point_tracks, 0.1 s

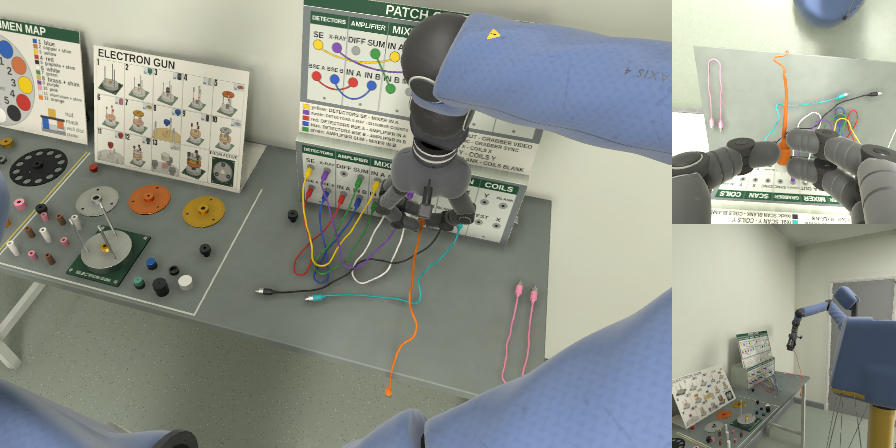R 139 -4 880, 4 53 85, -96 -20 17, 5, tips 0 -15 158, 15 11 159, -15 14 160. Base. Camera 1843, 0 -66 -75
0: (428.7, 176.2, 0.778)
1: (428.6, 222.2, 0.878)
2: (413.3, 219.0, 0.882)
3: (0.000, -0.015, 0.158)
4: (0.015, 0.011, 0.159)
5: (-0.015, 0.014, 0.160)
base: (0.000, 0.000, 0.000)

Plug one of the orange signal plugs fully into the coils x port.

0: (450.0, 198.1, 0.806)
1: (446.5, 239.8, 0.906)
2: (434.5, 237.3, 0.910)
3: (0.000, -0.010, 0.156)
4: (0.015, 0.009, 0.158)
5: (-0.015, 0.010, 0.158)
base: (0.000, 0.000, -0.001)
